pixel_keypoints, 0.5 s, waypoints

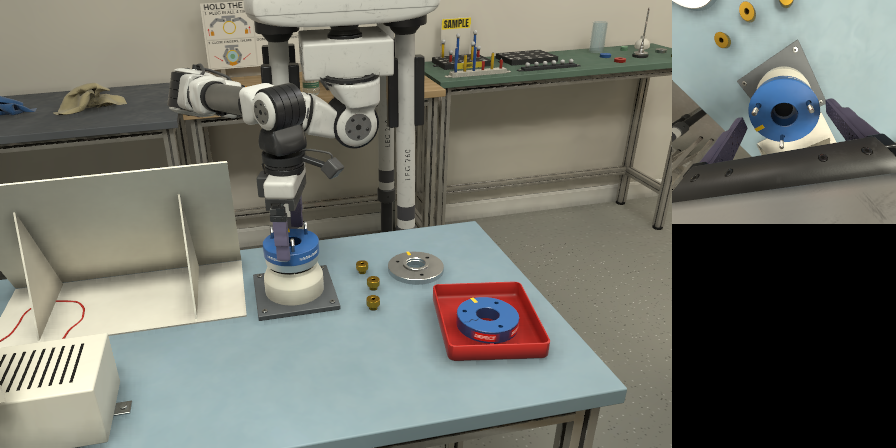R -78 20 1017, 4 89 45, -12 45 -88, 110. Base. Camera 588, -4 -89 -45

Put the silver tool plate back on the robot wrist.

R490375500 B500500500
